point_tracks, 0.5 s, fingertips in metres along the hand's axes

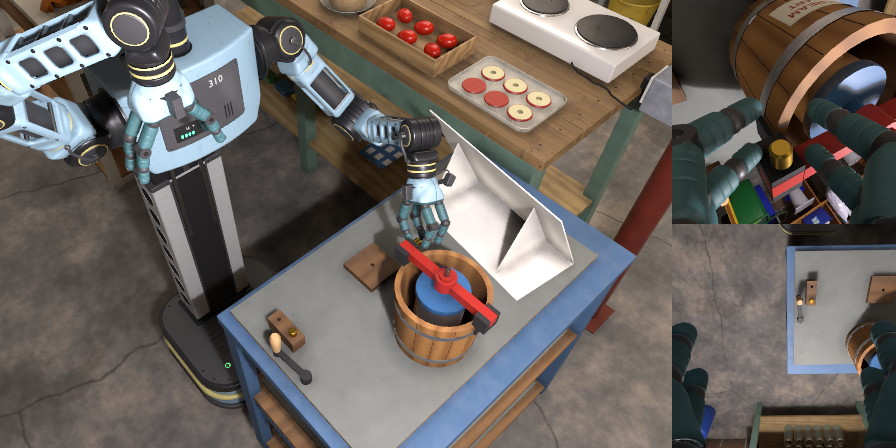R -239 -113 882, 1 64 77, 75 -51 42, 112, tips 19 -66 131, 19 66 131, -19 66 131, -19 -66 131. L 186 30 1253, 7 96 27, 57 18 -80, 29, tips 19 23 131, 19 -22 131, -19 -24 131, -19 23 131. Base. Camera 1199, 0 -64 -77
0: (155.4, 81.4, 0.789)
1: (135.3, 168.2, 0.855)
2: (211.7, 127.7, 0.909)
3 thumb: (0.019, -0.066, 0.131)
4 index: (0.019, 0.066, 0.131)
5 middle: (-0.019, 0.066, 0.131)
6 ring: (-0.019, -0.066, 0.131)
10: (421.0, 181.6, 1.220)
11: (430.9, 239.4, 1.233)
12: (415.1, 234.7, 1.273)
13 thumb: (0.019, 0.023, 0.131)
14 index: (0.019, -0.022, 0.131)
15 middle: (-0.019, -0.024, 0.131)
16 ring: (-0.019, 0.023, 0.131)
base: (0.000, 0.000, 0.000)

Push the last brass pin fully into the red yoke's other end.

0: (155.6, 81.1, 0.790)
1: (135.6, 168.0, 0.855)
2: (211.9, 127.6, 0.910)
10: (424.7, 167.2, 1.206)
11: (434.0, 225.9, 1.220)
12: (419.0, 220.8, 1.261)
15 middle: (-0.019, -0.023, 0.131)
16 ring: (-0.019, 0.024, 0.131)
